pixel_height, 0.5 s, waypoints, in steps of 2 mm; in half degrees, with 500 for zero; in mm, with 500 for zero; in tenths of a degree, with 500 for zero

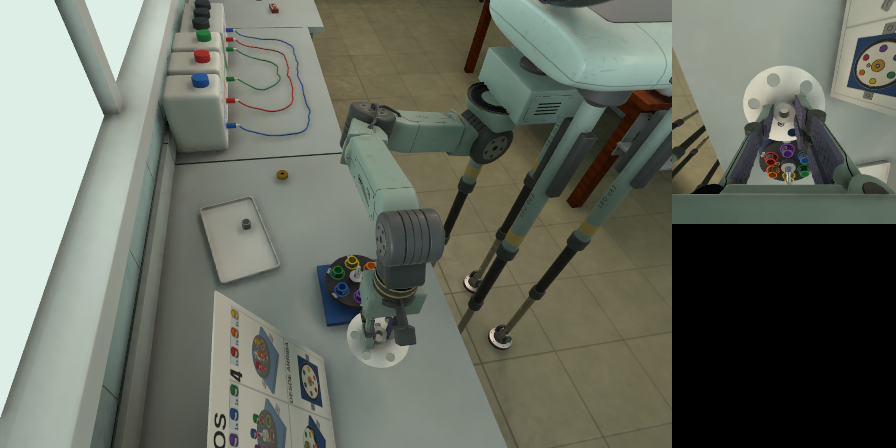R 110 617 313, 0 100 -1, -99 0 -14, 27. Base. Camera 1541, 4 75 66, 100 -6 0

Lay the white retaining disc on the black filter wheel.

R368275479501596499494 B500500500
